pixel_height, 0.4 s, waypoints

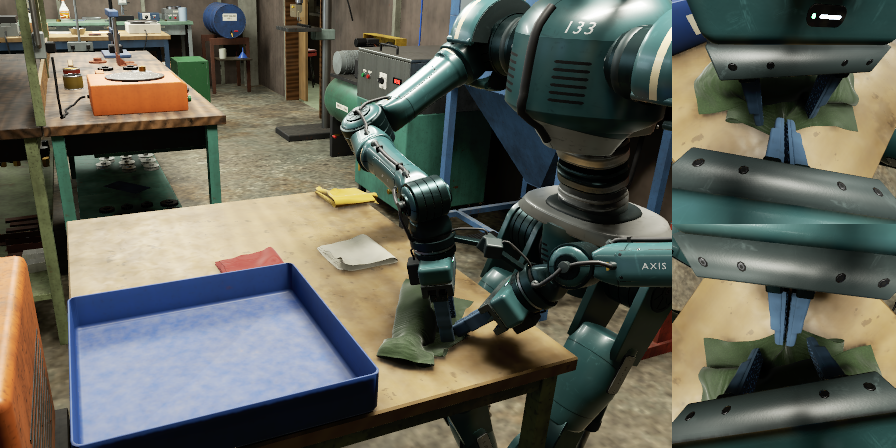R 185 499 840, 23 97 -4, -21 1 -98, 62. L 207 500 827, -61 70 38, 53 1 85, 3. Base. Camera 518, 1 37 93, 100 -2 0

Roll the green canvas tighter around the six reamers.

R445321019500500500500 L462326018500500500502 B500500500
